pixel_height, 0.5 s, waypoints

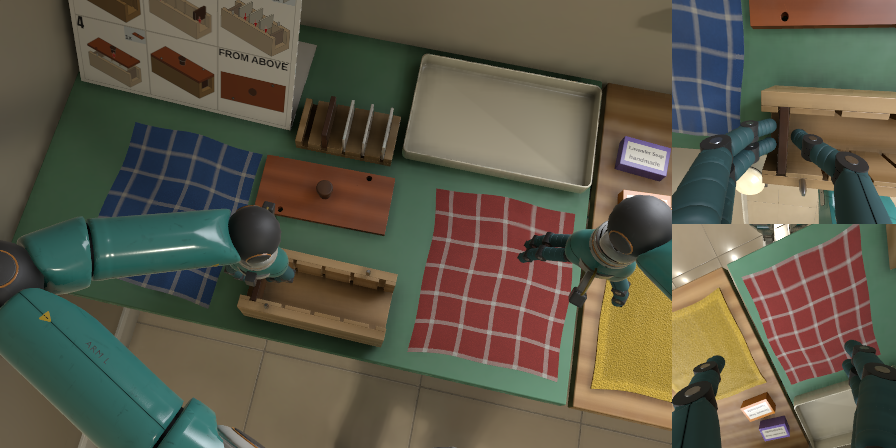R 347 955 232, 0 100 0, -86 0 52, 126, tips 0 -75 146, 12 74 147, -12 74 147. L -129 1037 255, -7 100 2, 97 8 -23, 15, tips 0 16 146, 12 -16 146, -12 -16 147. Base. Camera 1121, -1 95 31, 100 1 0

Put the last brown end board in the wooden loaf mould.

R572274166 L259271097500500500504t500503500i500498500m500499500 B500500500
